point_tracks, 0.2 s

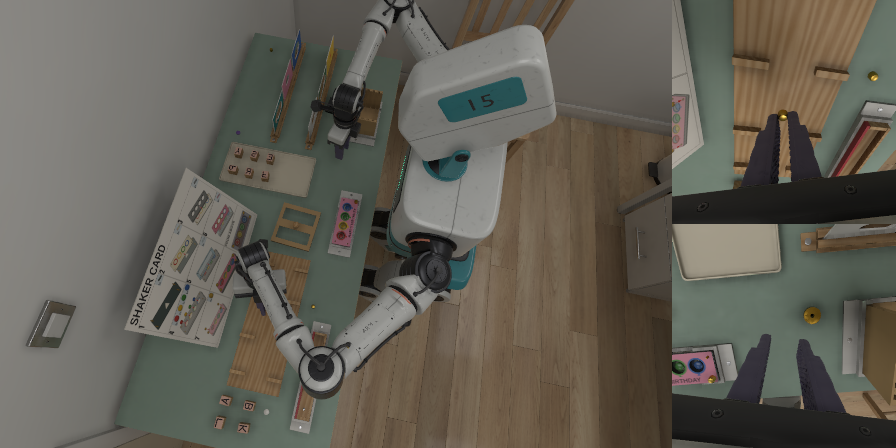R 19 -234 1239, -3 33 94, 43 -85 32, 32. L -193 240 1092, -1 64 77, 99 -8 8, 11. Base. Camera 1191, 3 -33 -94
0: (343.1, 128.2, 1.126)
1: (337.7, 155.9, 1.231)
2: (344.5, 143.0, 1.247)
10: (260.3, 286.9, 0.999)
11: (271.8, 308.2, 1.093)
12: (260.7, 309.2, 1.091)
base: (0.000, 0.000, 0.000)

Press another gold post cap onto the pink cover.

0: (343.1, 128.3, 1.125)
1: (337.7, 156.0, 1.230)
2: (344.5, 143.1, 1.247)
10: (274.6, 269.2, 1.019)
11: (285.9, 290.5, 1.114)
12: (279.1, 292.6, 1.111)
